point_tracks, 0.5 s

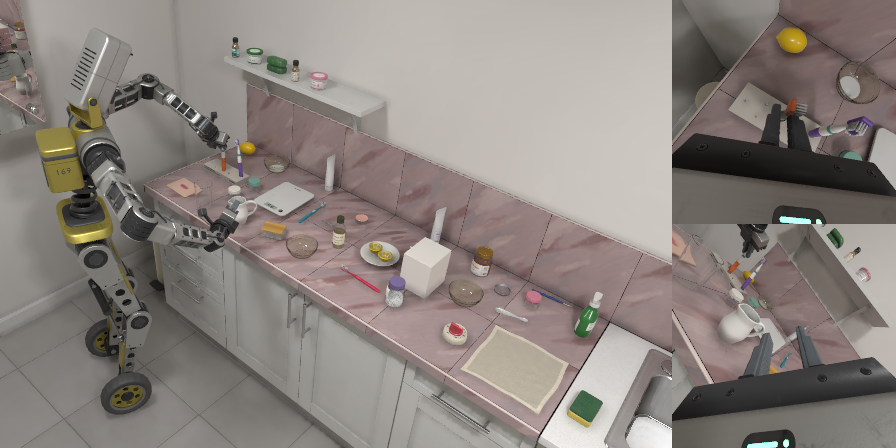R -366 -59 2053, 19 -56 81, 49 -66 -57, 34. L -493 -338 2482, 17 27 95, 94 25 -24, 11. Base. Camera 1325, 8 -82 -57
0: (221.5, 225.2, 1.956)
1: (230.4, 211.6, 2.068)
2: (236.1, 201.5, 2.037)
10: (211.5, 133.7, 2.368)
11: (224.9, 146.1, 2.478)
12: (218.6, 144.6, 2.486)
base: (0.000, 0.000, 0.000)

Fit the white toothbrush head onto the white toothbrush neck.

0: (221.9, 225.3, 1.957)
1: (230.7, 211.7, 2.069)
2: (236.5, 201.6, 2.039)
10: (211.6, 136.7, 2.378)
11: (223.5, 149.2, 2.489)
12: (219.5, 148.1, 2.493)
